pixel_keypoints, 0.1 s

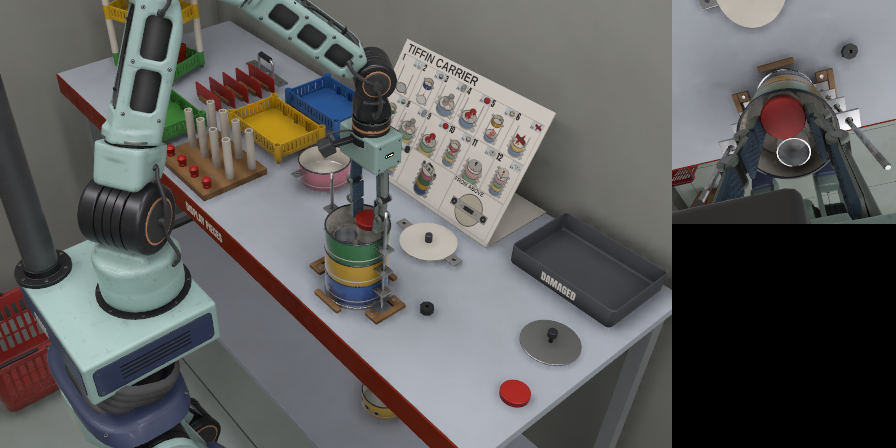R 58 -19 1358, 0 77 64, 62 50 -60, 50. Base. Camera 1011, 0 -78 -63

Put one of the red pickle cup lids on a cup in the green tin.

R533408504521477502541501506 B500500500
